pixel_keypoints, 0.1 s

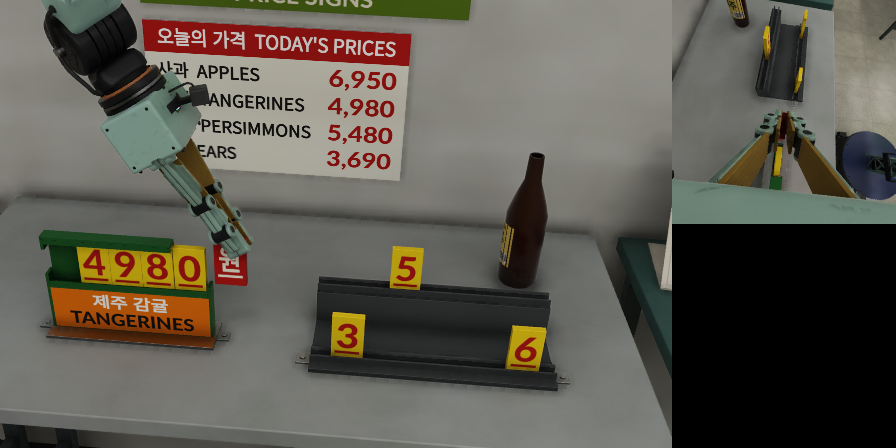R -145 21 1149, 48 78 40, -8 49 -87, 9. Camera 774, 3 -87 -50

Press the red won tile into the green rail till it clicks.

R346419500394515497391525504
